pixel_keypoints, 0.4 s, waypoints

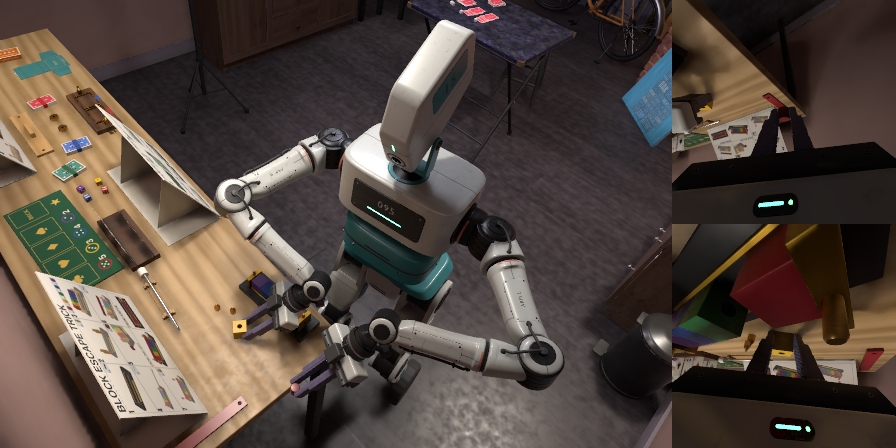R -241 286 1278, -75 51 42, 16 76 -63, 35. L -83 370 1065, -72 61 34, 34 73 -59, 21. Base. Camera 1192, 8 -65 -76

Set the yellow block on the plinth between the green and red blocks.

R442609475413631477413653479 L500701500464747506461734494 B500500500
